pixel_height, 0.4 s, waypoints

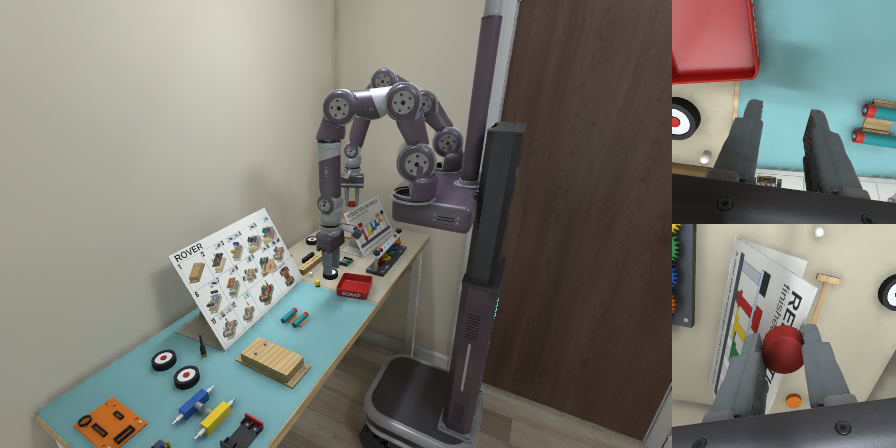R 62 466 1365, 0 100 1, -99 -1 11, 30. L -21 553 977, 0 100 0, -50 0 -87, 34. Base. Camera 684, 0 38 92, 100 1 0

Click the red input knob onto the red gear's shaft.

R373229143499486500470 L330266130500500500500
